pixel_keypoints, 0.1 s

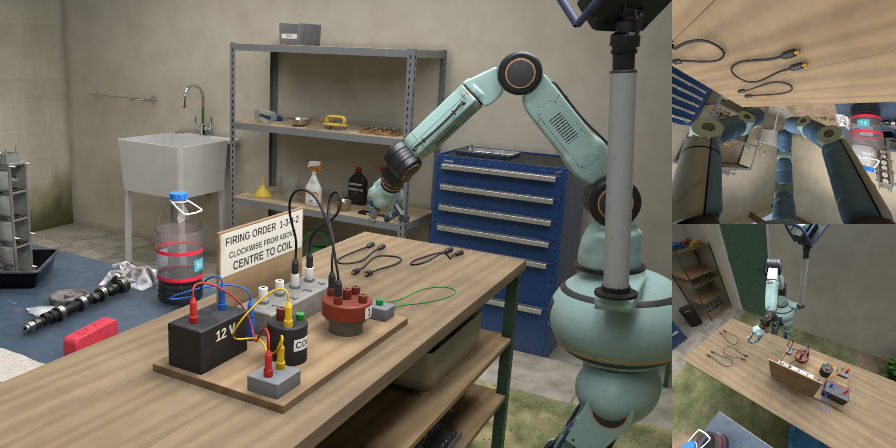R 110 -21 2020, -23 55 81, -97 -13 -18, 20, tips 0 -34 147, 9 5 147, -8 5 146. Base. Camera 1491, 3 -97 -24

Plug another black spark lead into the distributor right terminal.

R549449505547491503530484506t500500500i500501500m500500501 B500500500
